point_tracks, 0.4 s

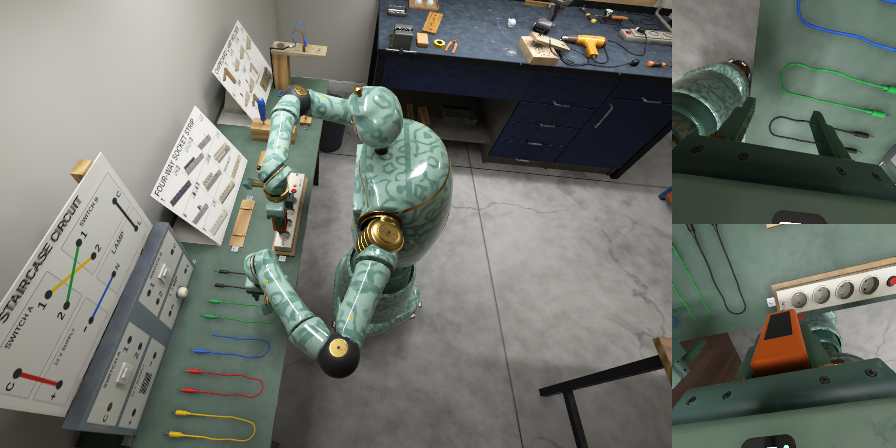R -172 -17 1058, -6 55 83, 6 -83 55, 42. L -197 223 1037, -6 56 83, -100 -9 -1, 72. Base. Camera 1085, 6 -56 -83
0: (276.0, 193.3, 0.958)
1: (277.7, 225.8, 1.041)
2: (280.7, 209.3, 1.075)
10: (265.4, 280.0, 0.937)
11: (254.6, 295.4, 1.036)
12: (284.9, 298.2, 1.037)
base: (0.000, 0.000, 0.000)

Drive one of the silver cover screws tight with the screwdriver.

0: (276.2, 192.4, 0.955)
1: (278.8, 223.9, 1.040)
2: (279.4, 210.0, 1.069)
10: (265.4, 279.9, 0.937)
11: (254.7, 295.3, 1.036)
12: (284.9, 298.1, 1.037)
